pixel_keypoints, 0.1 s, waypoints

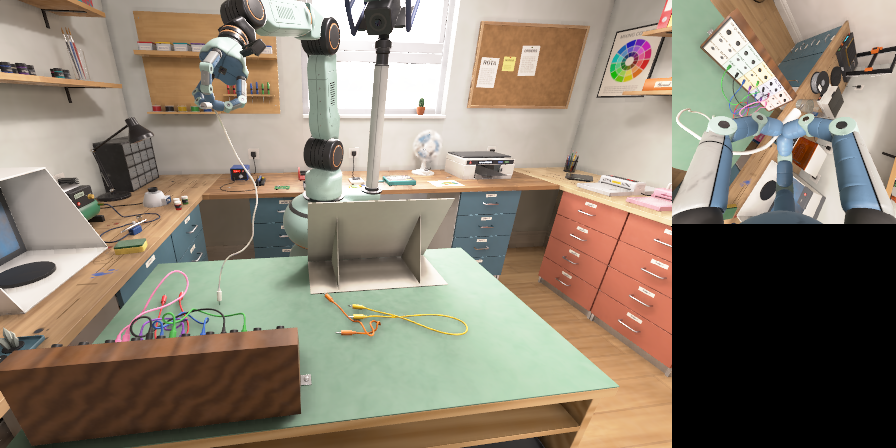R -243 -228 581, -16 93 -33, -83 -31 -46, 2, tips 0 -9 133, 6 3 130, -8 6 133. Base. Camera 1339, 1 -93 -38

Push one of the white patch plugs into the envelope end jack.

R383309528372384535364380539t500504498i499499499m505496496 B500500500
